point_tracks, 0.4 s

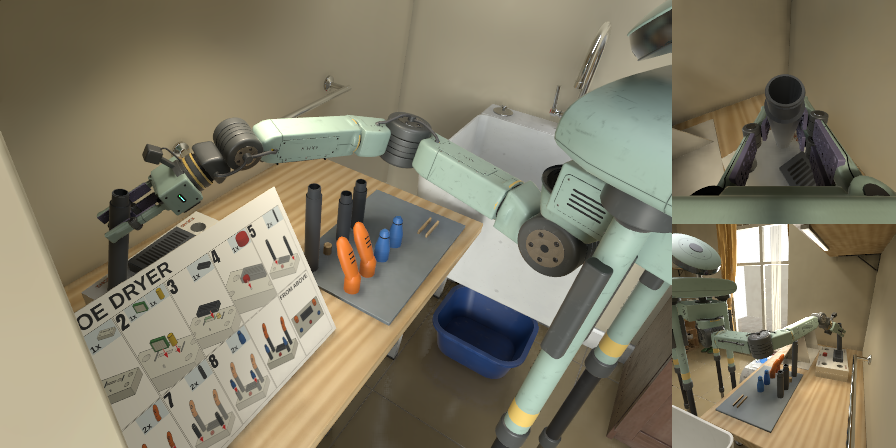R -369 2 795, -82 57 -6, -44 -57 69, 30. Base. Camera 1514, 6 -79 -61
0: (175.4, 184.3, 0.802)
1: (117.1, 233.0, 0.778)
2: (113.6, 215.9, 0.812)
base: (0.000, 0.000, 0.000)

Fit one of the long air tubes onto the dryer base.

0: (150.3, 180.1, 0.776)
1: (99.6, 232.4, 0.778)
2: (98.4, 225.3, 0.792)
